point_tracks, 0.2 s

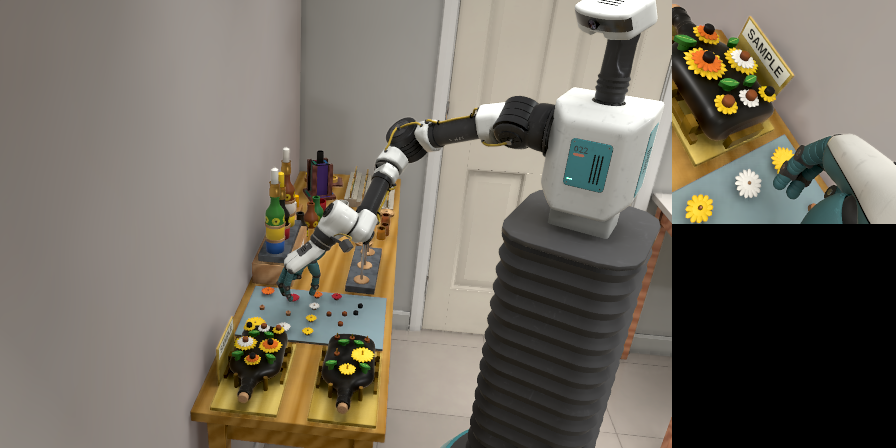R -91 178 1618, -3 90 44, -93 13 -33, 45, tips 14 17 124, 23 77 126, 6 77 125, -10 40 66, -22 39 60. Base. Camera 977, 4 -89 -45
0: (300.1, 251.3, 1.565)
1: (311.7, 289.9, 1.629)
2: (287.6, 294.1, 1.607)
3: (0.014, 0.017, 0.124)
4: (0.023, 0.077, 0.126)
5: (0.006, 0.077, 0.125)
6: (-0.010, 0.040, 0.066)
7: (-0.022, 0.039, 0.060)
base: (0.000, 0.000, 0.000)

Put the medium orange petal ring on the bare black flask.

0: (287.5, 247.3, 1.614)
1: (299.4, 285.1, 1.678)
2: (275.6, 288.9, 1.657)
3: (0.015, 0.016, 0.124)
7: (-0.021, 0.039, 0.060)
